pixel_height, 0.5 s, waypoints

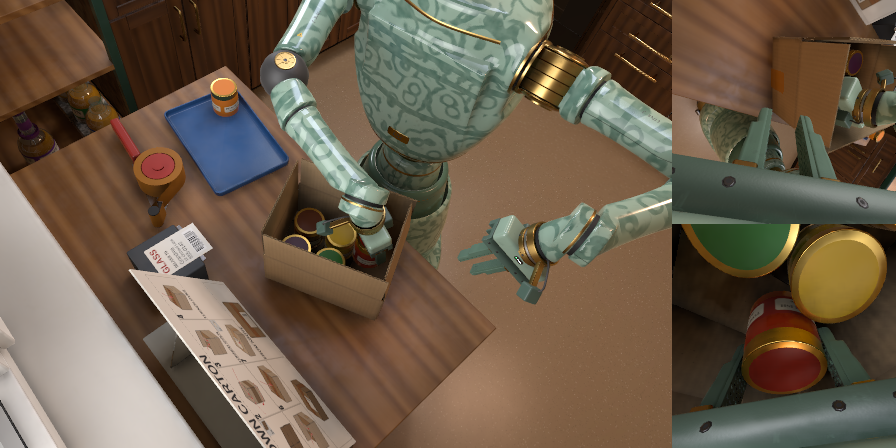R 167 970 533, 22 97 11, -41 -1 91, 65. L 313 806 416, -49 85 19, -72 -52 46, 25. Base. Camera 1054, 8 86 51, 100 -9 0

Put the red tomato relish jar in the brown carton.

R369249055499500500490 L471261249 B500500500
